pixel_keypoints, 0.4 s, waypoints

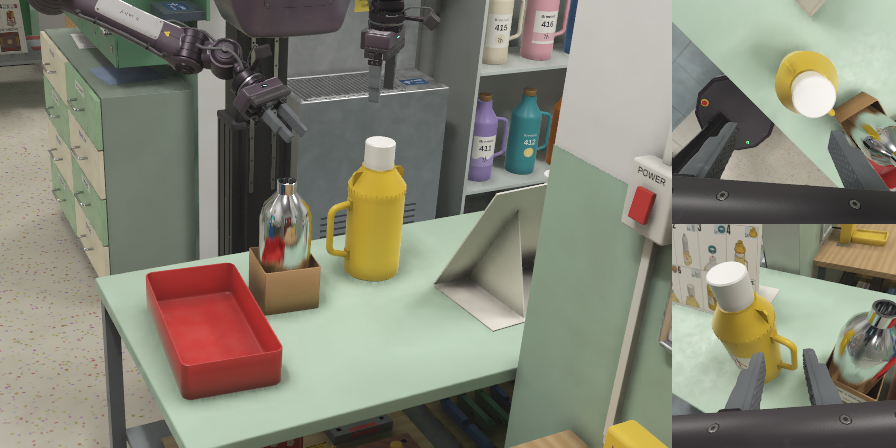R -83 -181 1859, 66 73 -18, -57 33 -75, 34. L 89 -263 1838, -5 90 44, -35 39 -85, 84. Base. Camera 924, 5 -90 -43

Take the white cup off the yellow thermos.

R418302500 L550255491549360489541332492 B500500500
